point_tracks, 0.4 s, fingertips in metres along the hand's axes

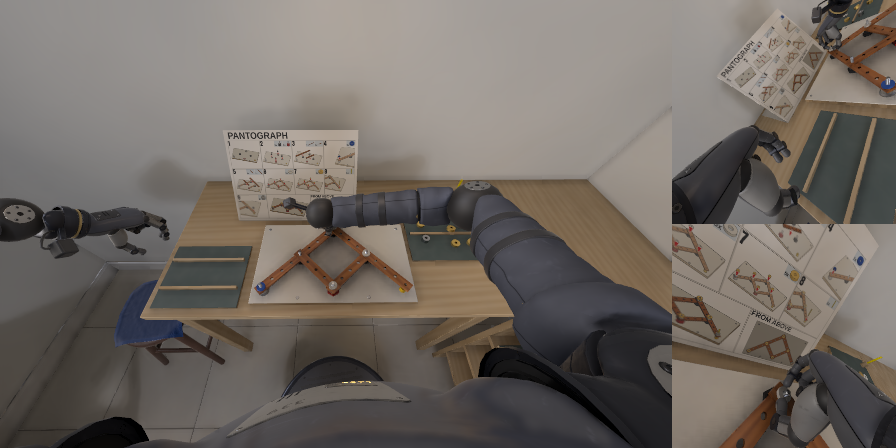R -8 11 736, 0 60 80, 38 -74 56, 9, tips 18 30 106, 18 62 108, 6 45 62, -10 42 56, -22 42 51. L -475 48 578, 0 60 80, -56 66 -50, 41, tips 15 -19 124, 24 -75 125, 6 -75 125, -10 -40 65, -21 -39 59. Base. Head -9 53. Camera 641, 0 -61 -80
0: (332.4, 201.7, 0.640)
1: (330.9, 229.8, 0.727)
2: (334.3, 223.2, 0.744)
3 thumb: (0.018, 0.030, 0.106)
4 index: (0.018, 0.062, 0.108)
5 middle: (0.006, 0.045, 0.062)
6 ring: (-0.010, 0.042, 0.056)
7 little: (-0.022, 0.042, 0.051)
10: (114.4, 211.7, 0.482)
11: (139.3, 250.3, 0.563)
12: (162.2, 233.6, 0.593)
13 thumb: (0.015, -0.019, 0.124)
14 index: (0.024, -0.075, 0.125)
15 middle: (0.006, -0.075, 0.125)
16 ring: (-0.010, -0.040, 0.065)
17 little: (-0.021, -0.039, 0.059)
base: (0.000, 0.000, 0.000)
head: (-0.149, 0.921)

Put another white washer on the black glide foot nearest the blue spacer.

0: (332.6, 201.9, 0.641)
1: (330.5, 231.2, 0.726)
2: (335.1, 222.2, 0.748)
3 thumb: (0.017, 0.023, 0.106)
4 index: (0.017, 0.072, 0.108)
5 middle: (0.006, 0.043, 0.069)
6 ring: (-0.010, 0.041, 0.060)
7 little: (-0.022, 0.041, 0.054)
10: (114.4, 211.7, 0.483)
11: (139.2, 250.3, 0.563)
12: (162.3, 233.6, 0.593)
